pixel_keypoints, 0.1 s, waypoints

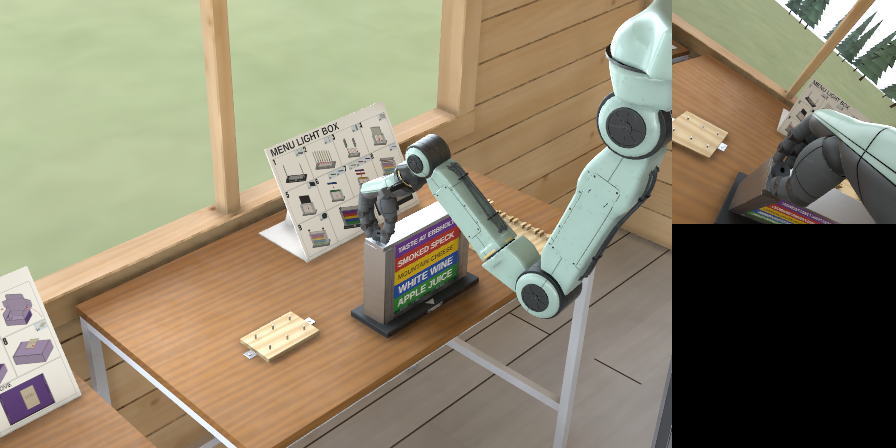R 92 17 2084, 0 86 52, -58 -42 69, 20, tips 19 35 149, 31 72 150, 8 75 150, -13 52 68. Base. Camera 1344, -1 -85 -52

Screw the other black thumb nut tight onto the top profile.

R543439500543515502540506499t503514496i499493498m500494498r500500500 B500500500
